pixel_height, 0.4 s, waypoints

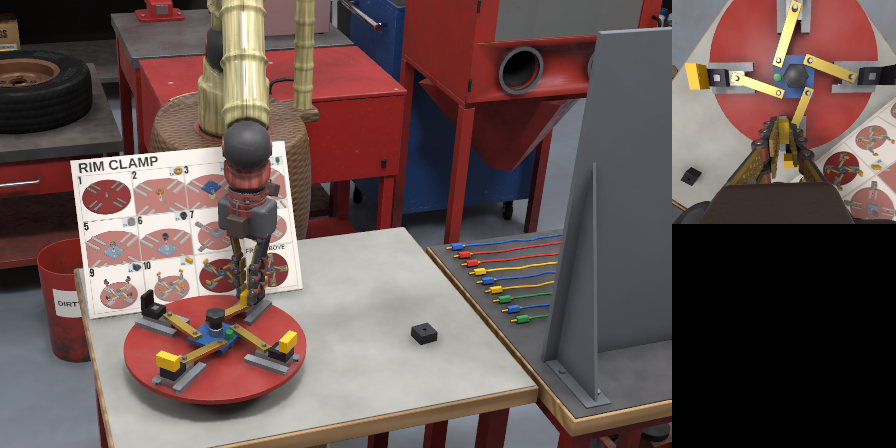R -115 917 1465, 1 100 0, -91 1 41, 14. Base. Camera 1041, 2 47 88, 100 -4 0

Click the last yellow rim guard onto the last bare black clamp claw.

R168275151500503502493 B500500500
